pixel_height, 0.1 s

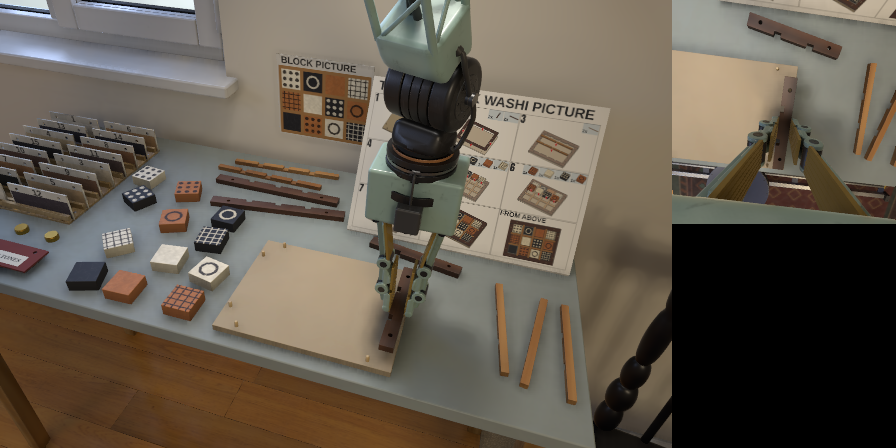R 115 556 549, 0 100 0, 95 0 -31, 21. Camera 614, 2 60 80, 100 -3 0

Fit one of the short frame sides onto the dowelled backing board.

R400296058500500500479
